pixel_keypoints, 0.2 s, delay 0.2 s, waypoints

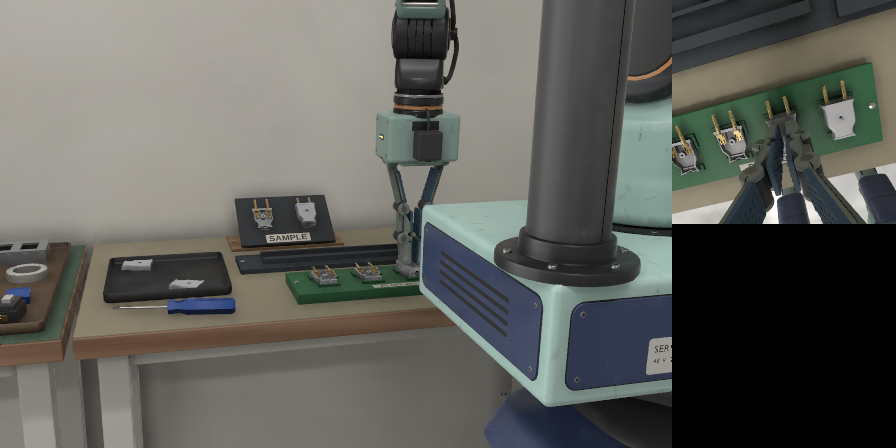R 102 34 1000, -1 97 26, 97 -5 23, 5. Base. Camera 1179, 1 -97 -25

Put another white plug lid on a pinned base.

R563381495550514494570513496 B500500500
